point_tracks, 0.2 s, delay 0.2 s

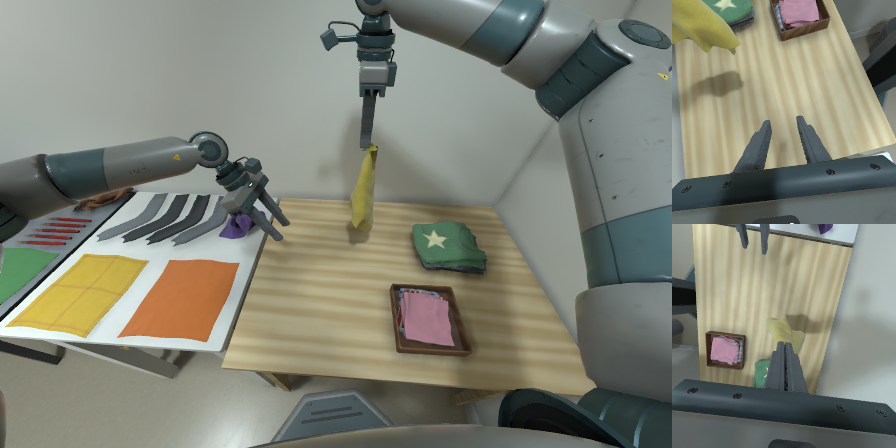R 71 -199 543, 0 68 73, 7 -73 68, 1. L -154 15 626, 45 67 59, -19 72 -66, 44. Base. Camera 659, 0 -68 -73
0: (369.7, 84.5, 0.455)
1: (364.3, 142.8, 0.535)
2: (364.1, 138.6, 0.550)
10: (251.2, 196.6, 0.555)
11: (275.8, 237.0, 0.605)
12: (284.0, 220.0, 0.647)
base: (0.000, 0.000, 0.000)

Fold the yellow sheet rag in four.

0: (369.8, 84.5, 0.455)
1: (364.3, 142.9, 0.535)
2: (364.1, 138.5, 0.550)
10: (258.4, 185.9, 0.596)
11: (287.4, 222.6, 0.625)
12: (295.9, 207.4, 0.667)
base: (0.000, 0.000, 0.001)
